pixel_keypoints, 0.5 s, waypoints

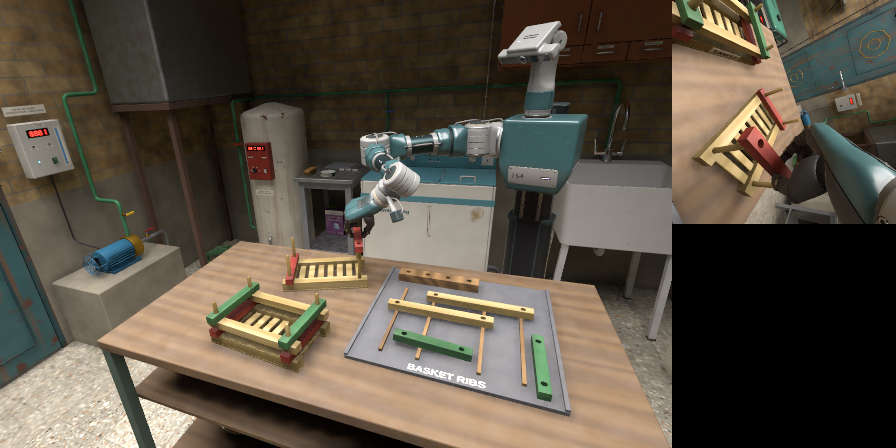R 63 29 1051, 1 66 75, -100 0 2, 7, tips 15 31 124, 16 63 125, 6 43 66, -9 41 59, -20 38 54. Base. Camera 1427, -6 -92 -38

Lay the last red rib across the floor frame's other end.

R523480499524520503518520502t501510497i502489497m500500500r500499500l500501500 B500500500
